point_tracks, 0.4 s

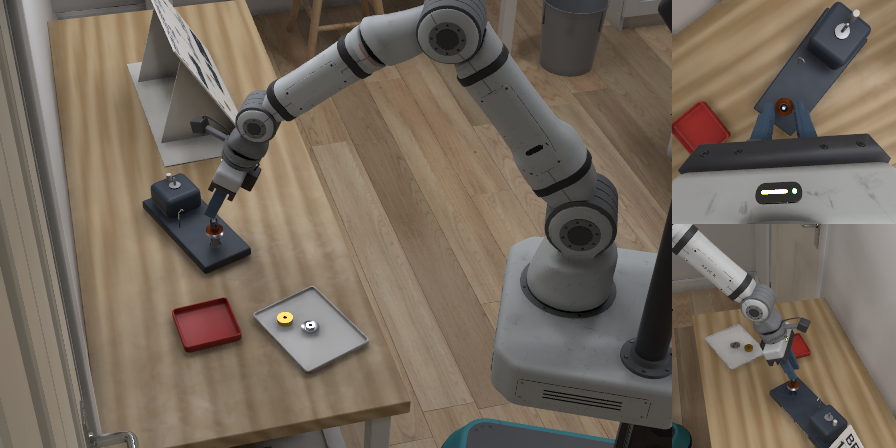R -218 -34 2009, -41 65 64, 21 -61 76, 26. Camera 1356, 1 -78 -63
0: (237.4, 158.0, 1.932)
1: (209.8, 211.7, 1.991)
2: (217.4, 196.4, 2.026)

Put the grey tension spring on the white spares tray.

0: (238.0, 170.6, 1.946)
1: (210.6, 223.6, 2.006)
2: (218.1, 208.2, 2.041)
